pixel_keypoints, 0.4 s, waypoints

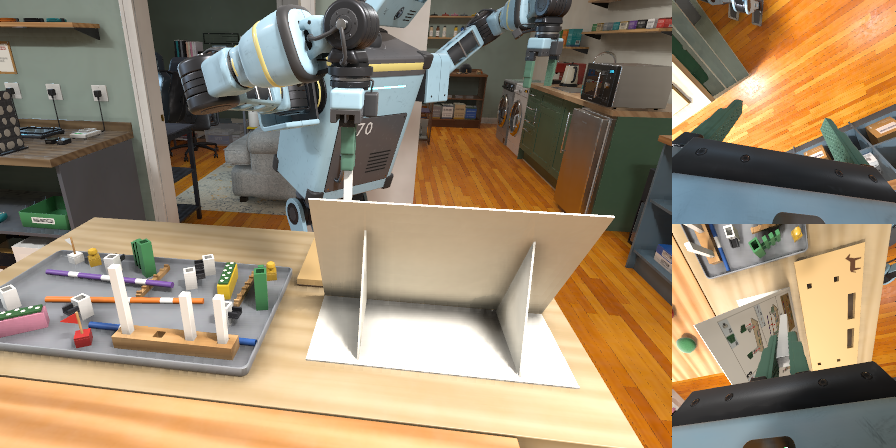R 20 -106 719, -2 92 40, 14 -39 91, 13. L 598 -419 1263, -1 92 40, 79 -24 57, 110. Base. Camera 1339, 1 -92 -40

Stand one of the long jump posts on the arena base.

R598344544591450549591445531 L708222500 B500500500
